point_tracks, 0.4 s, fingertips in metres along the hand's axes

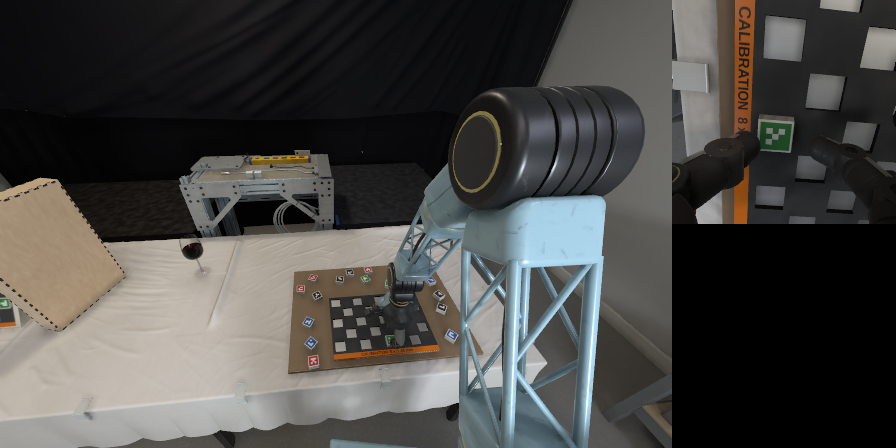R 186 367 817, 0 81 59, -14 -59 80, 39, tips 0 -32 175, 30 95 176, 0 30 178, -30 95 176. Base. Head 5 35. Camera 1584, 0 -82 -58
0: (395.2, 310.3, 0.746)
1: (392.8, 339.7, 0.793)
2: (387.3, 323.4, 0.840)
3 thumb: (0.000, -0.032, 0.175)
4 index: (0.030, 0.095, 0.176)
5 middle: (0.000, 0.030, 0.178)
6 ring: (-0.030, 0.095, 0.176)
base: (0.000, 0.000, 0.000)
head: (0.079, 0.616)

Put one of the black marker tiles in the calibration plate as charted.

0: (379.4, 283.2, 0.813)
1: (381.5, 311.2, 0.863)
2: (370.2, 299.2, 0.904)
3 thumb: (0.000, -0.033, 0.176)
4 index: (0.030, 0.122, 0.159)
6 ring: (-0.030, 0.122, 0.159)
